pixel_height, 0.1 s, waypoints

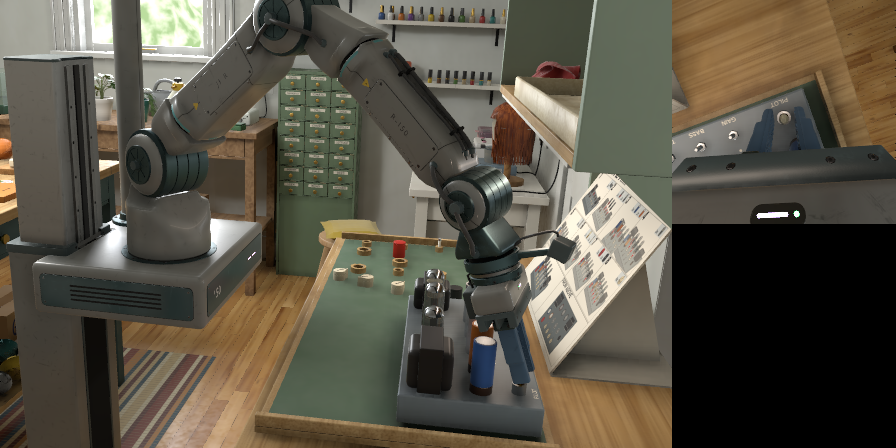R 250 409 796, 32 94 -15, -40 0 -91, 24. Base. Camera 496, 1 28 96, 100 -4 0

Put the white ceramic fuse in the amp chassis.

R521362094500500500500 B500500500
